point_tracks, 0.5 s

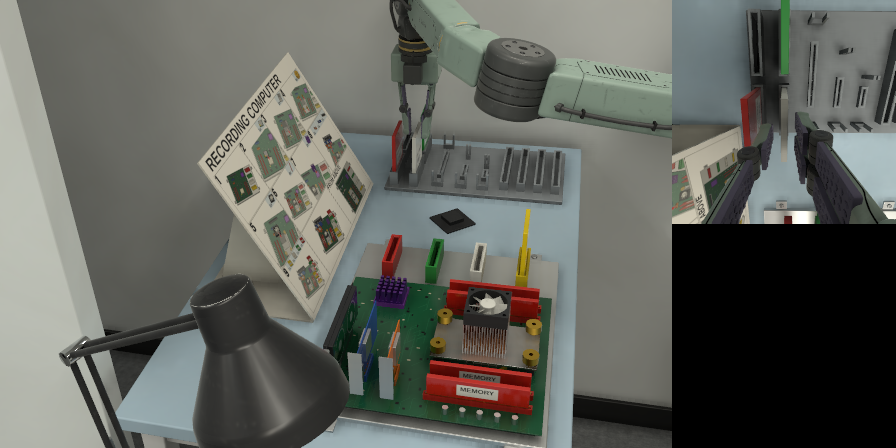R 151 -186 1550, 6 84 54, 97 9 -24, 22. Base. Camera 809, -5 -84 -54
0: (415.5, 62.8, 1.486)
1: (404.6, 122.8, 1.555)
2: (427.0, 124.2, 1.545)
base: (0.000, 0.000, 0.000)

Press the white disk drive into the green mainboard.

0: (415.6, 72.8, 1.496)
1: (404.8, 132.0, 1.566)
2: (426.9, 133.5, 1.556)
